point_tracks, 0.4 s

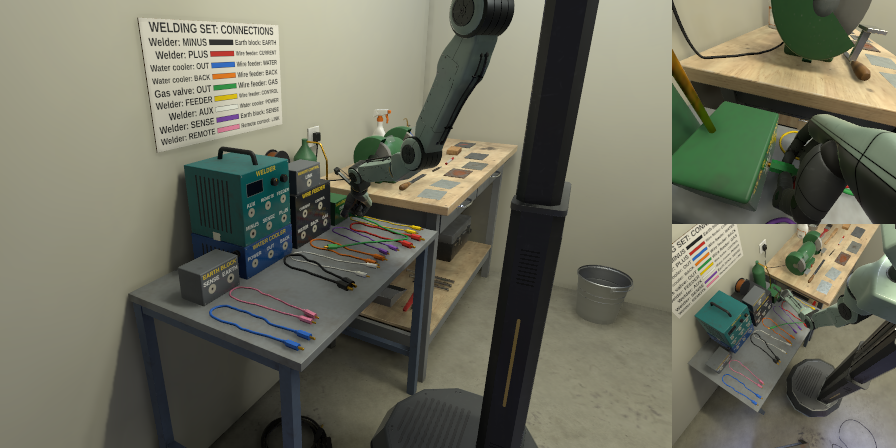R 45 -26 1853, -44 80 41, 59 -8 80, 2, tips 20 41 127, 24 70 130, 8 54 75, -13 51 67. Base. Camera 1480, 0 -93 -37
0: (360.0, 192.2, 1.804)
1: (344.6, 216.8, 1.844)
2: (347.8, 216.4, 1.862)
3: (0.020, 0.041, 0.127)
4: (0.024, 0.070, 0.130)
5: (0.008, 0.054, 0.075)
6: (-0.013, 0.051, 0.067)
base: (0.000, 0.000, 0.000)

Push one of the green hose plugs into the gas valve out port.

0: (356.6, 191.2, 1.806)
1: (341.5, 215.9, 1.847)
2: (344.4, 215.5, 1.863)
3: (0.025, 0.063, 0.115)
4: (0.030, 0.047, 0.116)
5: (0.008, 0.053, 0.076)
base: (0.000, 0.000, -0.001)
